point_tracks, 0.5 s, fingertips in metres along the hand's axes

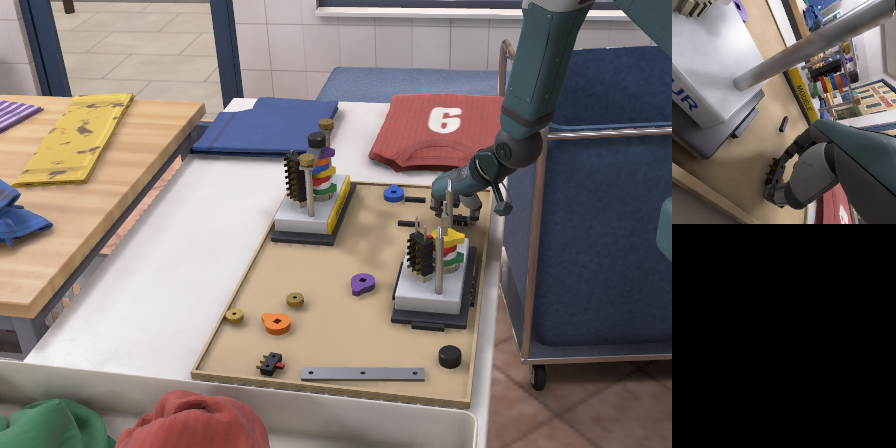R 220 -12 1516, 20 57 79, -93 -15 34, 20, tips 14 22 125, 15 71 126, 7 43 71. Base. Camera 805, -5 -86 -52
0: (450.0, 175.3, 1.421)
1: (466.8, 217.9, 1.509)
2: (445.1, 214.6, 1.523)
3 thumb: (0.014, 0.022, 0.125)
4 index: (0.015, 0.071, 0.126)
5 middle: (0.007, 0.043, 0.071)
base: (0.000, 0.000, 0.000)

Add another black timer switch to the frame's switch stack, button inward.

0: (460.1, 156.1, 1.459)
1: (461.1, 218.7, 1.510)
2: (451.9, 213.2, 1.528)
3 thumb: (0.015, 0.029, 0.124)
4 index: (0.016, 0.064, 0.125)
5 middle: (0.007, 0.043, 0.068)
